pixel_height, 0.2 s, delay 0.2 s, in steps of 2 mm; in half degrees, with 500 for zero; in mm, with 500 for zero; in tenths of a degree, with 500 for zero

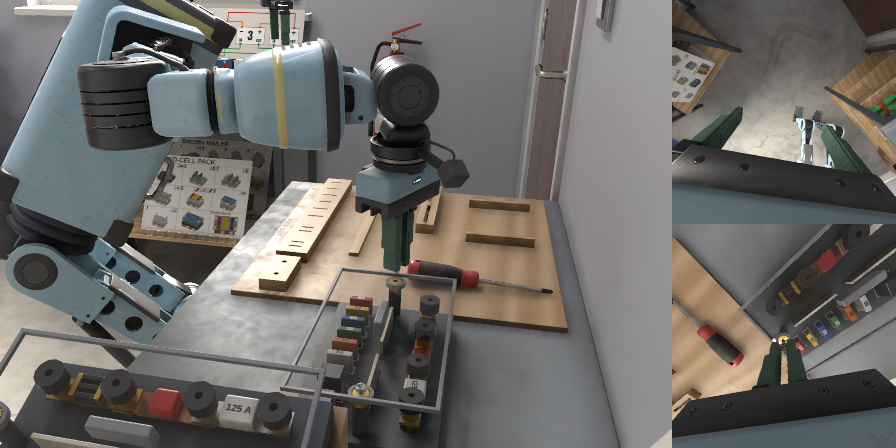R 75 351 724, 0 100 0, -64 1 -77, 10. L -146 208 1744, 0 100 0, 30 0 -95, 110. Base. Camera 1255, 0 39 92, 100 0 0

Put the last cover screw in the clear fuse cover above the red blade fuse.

R395260449499500501497 B500500500
